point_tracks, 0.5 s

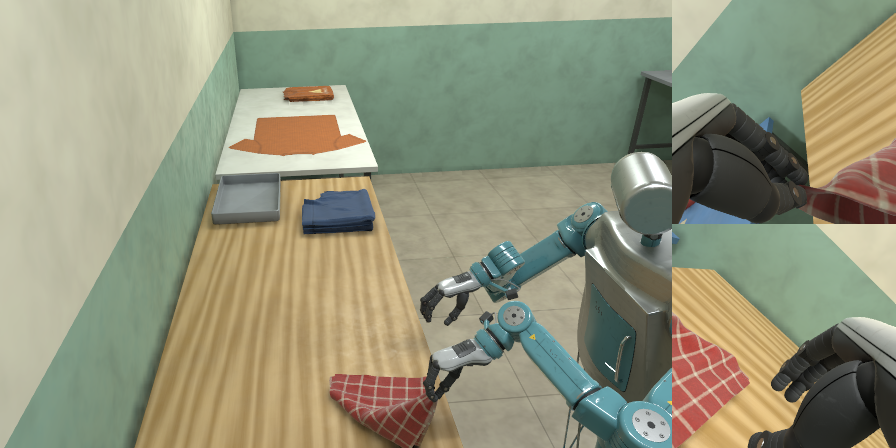R 255 235 1377, -34 87 35, -93 -25 -28, 39, tips 15 20 125, 21 74 126, 4 74 126. L 205 346 1136, -28 89 36, 92 14 37, 0, tips 14 -40 124, 22 -53 126, 4 -52 126. Base. Camera 1018, -2 -89 -46
0: (457.6, 277.1, 1.335)
1: (447.8, 319.8, 1.385)
2: (426.9, 315.0, 1.369)
3: (0.015, 0.020, 0.125)
4: (0.021, 0.074, 0.126)
5: (0.004, 0.074, 0.126)
10: (455.4, 343.8, 1.093)
11: (438.6, 391.2, 1.140)
12: (430.4, 391.0, 1.133)
13: (0.014, -0.040, 0.124)
14: (0.022, -0.053, 0.126)
15: (0.004, -0.052, 0.126)
base: (0.000, 0.000, 0.000)

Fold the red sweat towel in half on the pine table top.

0: (469.6, 303.4, 1.327)
1: (454.8, 346.5, 1.369)
2: (434.4, 338.6, 1.355)
13: (0.016, -0.053, 0.120)
14: (0.020, -0.041, 0.122)
15: (0.005, -0.046, 0.123)
